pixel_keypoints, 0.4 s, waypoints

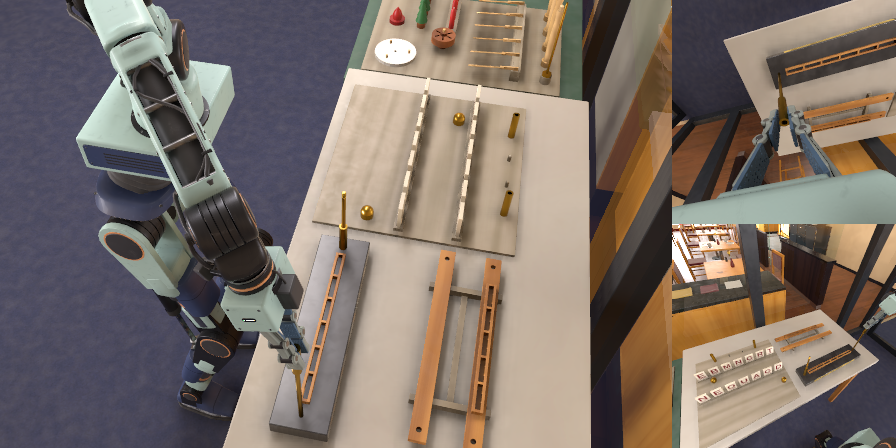R -58 181 1009, 26 65 71, 20 -76 62, 15. Base. Camera 1145, 0 -63 -77

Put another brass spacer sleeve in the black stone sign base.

R433634525459711528461694518 B500500500
